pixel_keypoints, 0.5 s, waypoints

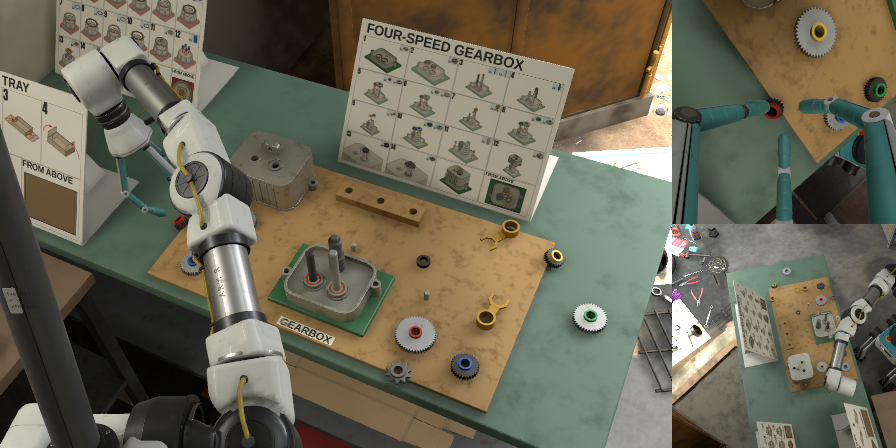R -317 -40 1480, 37 72 58, -4 64 -77, 38, tips 0 -25 200, 22 13 199, -22 13 199. Base. Camera 1157, -7 -64 -77

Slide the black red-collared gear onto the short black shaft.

R300405514336458515329489512t500501499i500501500m500500500 B500500500
